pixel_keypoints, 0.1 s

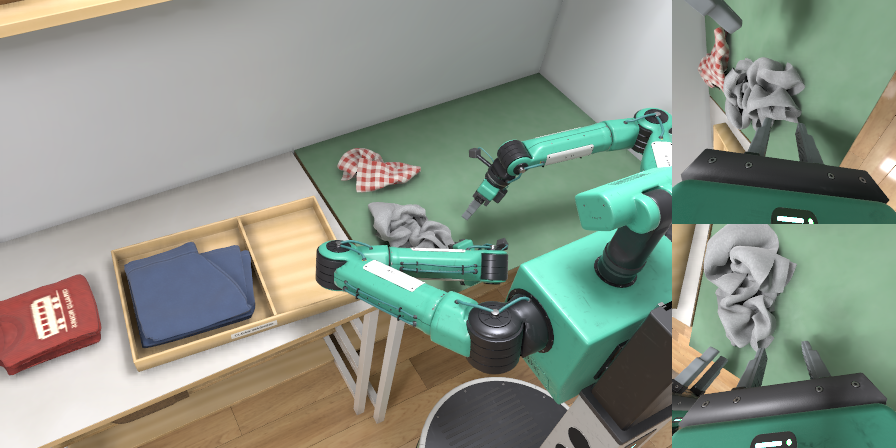R 378 -39 1726, -40 64 66, 47 -47 74, 52. L 297 96 1658, -36 -2 93, 33 93 15, 36. Base. Camera 2166, 3 -64 -76

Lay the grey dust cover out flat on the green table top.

R657435500 L629554509 B500500500
